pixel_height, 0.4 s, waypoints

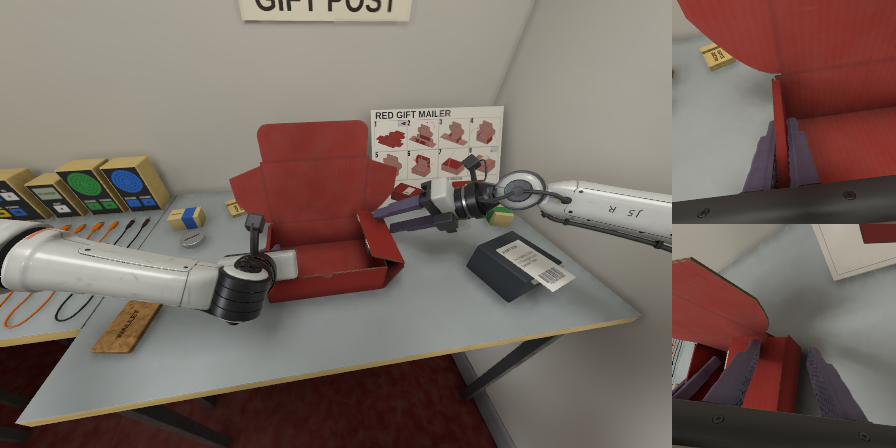R 125 348 424, -69 60 41, 69 72 11, 58. L -153 400 375, -12 57 81, 99 0 15, 10. Base. Head -9 40. Camera 432, 0 64 76, 100 0 0

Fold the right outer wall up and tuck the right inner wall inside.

R368222084515507472499 L273251028504500500498 B500500500
